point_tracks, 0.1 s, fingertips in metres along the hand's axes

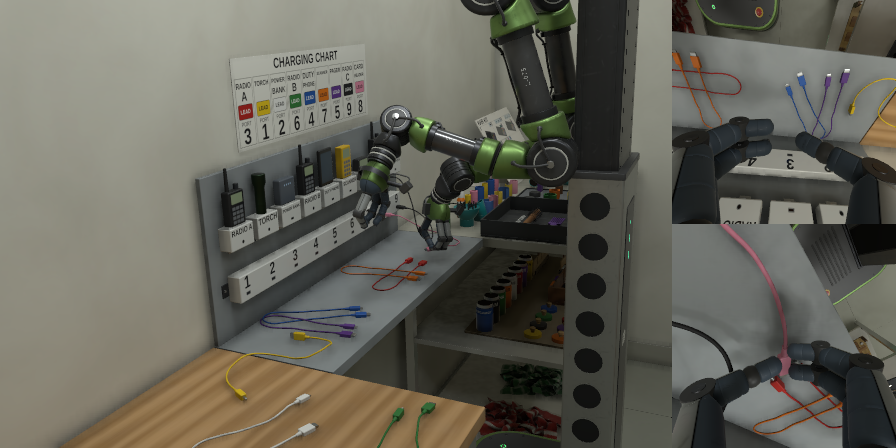R 272 72 1955, -8 98 18, 47 20 -86, 5, tips 0 -11 127, 12 12 131, -12 11 131. L 72 5 1580, -14 92 37, -48 27 -83, 21, tips 0 20 130, 12 -18 131, -12 -19 130. Base. Camera 646, -6 -96 -27
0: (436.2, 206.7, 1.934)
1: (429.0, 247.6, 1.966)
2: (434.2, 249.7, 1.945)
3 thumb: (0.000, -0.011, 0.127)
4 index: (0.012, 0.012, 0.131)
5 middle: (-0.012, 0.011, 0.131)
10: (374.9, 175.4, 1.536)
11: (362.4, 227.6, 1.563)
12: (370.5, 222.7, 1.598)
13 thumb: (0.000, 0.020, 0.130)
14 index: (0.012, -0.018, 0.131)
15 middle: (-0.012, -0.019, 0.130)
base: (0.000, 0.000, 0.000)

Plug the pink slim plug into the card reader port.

0: (443.0, 184.5, 1.923)
1: (436.4, 225.7, 1.959)
2: (438.8, 227.4, 1.940)
3 thumb: (0.000, -0.008, 0.126)
4 index: (0.012, 0.007, 0.128)
5 middle: (-0.012, 0.006, 0.128)
10: (375.0, 175.4, 1.535)
11: (362.5, 227.6, 1.563)
12: (370.6, 222.7, 1.597)
13 thumb: (0.000, 0.020, 0.129)
15 middle: (-0.012, -0.019, 0.131)
